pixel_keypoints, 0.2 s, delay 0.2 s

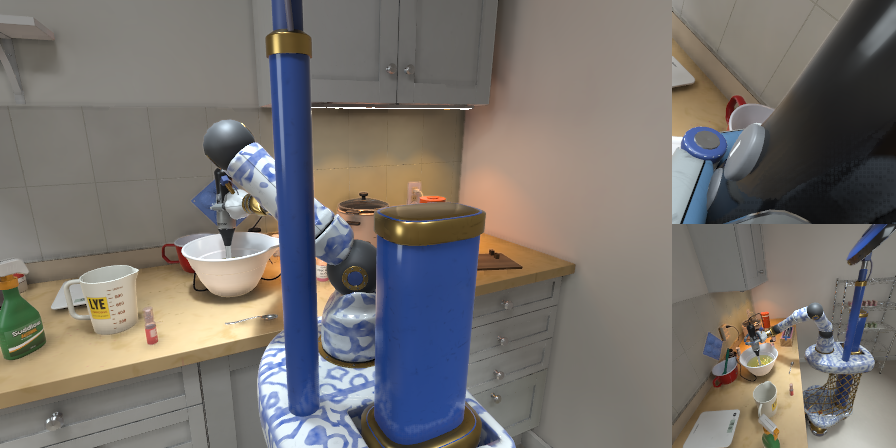R -378 -59 1153, -83 0 56, 55 -23 81, 4, tips 0 -4 142, 12 12 142, -6 7 137. Base. Camera 497, -1 -97 -25

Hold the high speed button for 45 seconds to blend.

R406468499378471503382469496t500513494i495492498m508491493 B500500500
